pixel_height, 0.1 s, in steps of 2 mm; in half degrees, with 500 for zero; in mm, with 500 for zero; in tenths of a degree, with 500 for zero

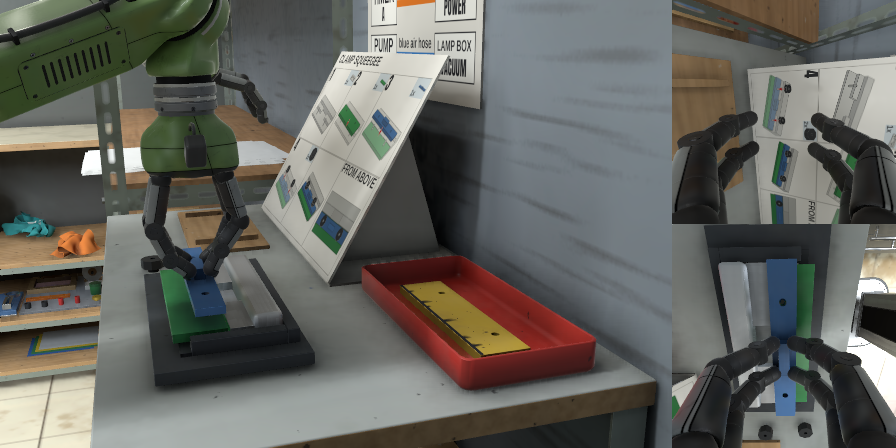R -145 215 698, 1 100 -1, -96 0 -29, 6, tips 18 -11 146, 18 11 146, -18 11 146, -18 -11 146. L -149 132 1108, 61 71 34, 71 -68 15, 55, tips 18 35 146, 18 -35 147, -18 -35 146, -18 35 147. Base. Camera 1155, 0 25 97, 100 2 0

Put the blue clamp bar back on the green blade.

R197263467500500500494t500517492i500476488m500479490r500523488 L240129511t500500500m500500500r500500500 B500500500
